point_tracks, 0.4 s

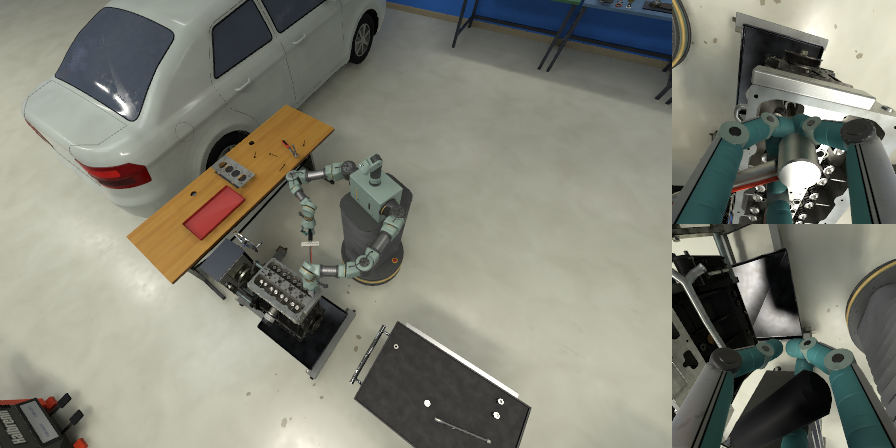R -185 65 1852, -11 67 73, 97 -8 22, 13, tips 0 -10 147, 9 6 147, 2 23 145. L -135 377 1597, 1 62 78, 15 77 -62, 5, tips 0 16 143, 4 5 139, 3 -8 139. Base. Camera 2515, -9 -49 -87
0: (307.8, 220.5, 1.764)
1: (304.6, 233.0, 1.848)
2: (309.6, 232.5, 1.855)
3: (0.000, -0.010, 0.147)
4: (0.009, 0.006, 0.147)
5: (0.002, 0.023, 0.145)
10: (309.5, 279.3, 1.503)
11: (311.5, 291.1, 1.589)
12: (311.1, 287.0, 1.605)
13: (0.000, 0.016, 0.143)
14: (0.004, 0.005, 0.139)
15: (0.003, -0.008, 0.139)
base: (0.000, 0.000, 0.000)

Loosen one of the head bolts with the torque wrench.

0: (294.3, 221.9, 1.755)
1: (292.2, 234.8, 1.838)
2: (297.3, 233.9, 1.847)
4: (0.008, 0.006, 0.147)
5: (0.002, -0.028, 0.131)
10: (308.0, 278.9, 1.499)
11: (310.2, 291.9, 1.581)
12: (308.5, 284.9, 1.607)
13: (0.000, -0.009, 0.126)
14: (-0.022, 0.013, 0.116)
15: (0.024, 0.013, 0.115)
